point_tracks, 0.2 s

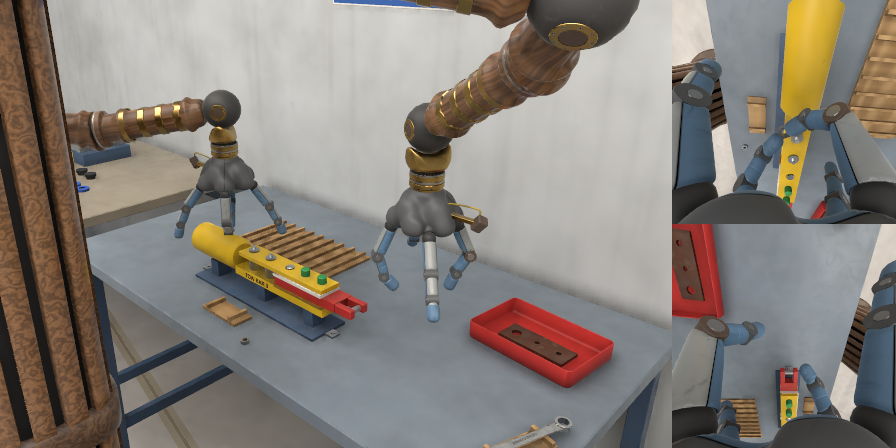R 154 103 1145, 0 92 39, -100 1 0, 79, tips 0 -50 179, 144 0 160, 0 49 179, -144 0 160. L -244 15 1467, 0 93 38, -9 -38 92, 11, tips 0 15 162, 116 0 177, 0 -15 162, -119 0 176. Base. Camera 735, 0 -92 -38
0: (423.8, 218.6, 1.098)
1: (448.0, 280.0, 1.145)
2: (392.9, 280.3, 1.145)
3: (0.000, -0.050, 0.179)
4: (0.144, 0.000, 0.160)
5: (0.000, 0.049, 0.179)
6: (-0.144, 0.000, 0.160)
10: (225.8, 180.2, 1.421)
11: (229.6, 227.1, 1.481)
12: (228.7, 232.3, 1.452)
13: (0.000, 0.015, 0.162)
14: (0.116, 0.000, 0.177)
15: (0.000, -0.015, 0.162)
16: (-0.119, 0.000, 0.176)
base: (0.000, 0.000, 0.000)

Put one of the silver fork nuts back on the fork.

0: (423.5, 218.6, 1.098)
1: (447.9, 280.0, 1.145)
2: (392.6, 280.3, 1.144)
4: (0.147, 0.000, 0.156)
5: (0.000, 0.050, 0.179)
6: (-0.146, 0.000, 0.157)
10: (236.2, 182.7, 1.416)
11: (239.1, 230.4, 1.471)
12: (239.7, 233.8, 1.453)
13: (0.000, 0.012, 0.159)
15: (0.000, -0.010, 0.159)
